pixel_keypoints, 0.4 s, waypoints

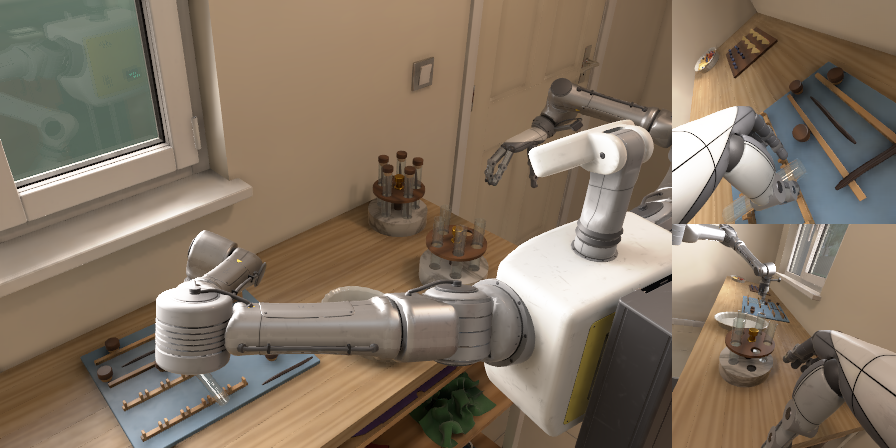R 465 -109 1601, -11 97 20, -97 -6 -23, 104, tips 9 -10 133, 25 112 135, 6 113 135, -11 113 131. L -300 260 1265, 15 77 62, 78 -48 41, 19, tips 15 -26 134, 16 -76 135, 7 -47 81, -11 -43 72. Base. Camera 1799, -1 -84 -54

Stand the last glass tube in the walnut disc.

R684367500t500500500i500500500m500500500r500500500 L337641510364690510346709509t500501500i500500500m500500500r500500500 B500500500
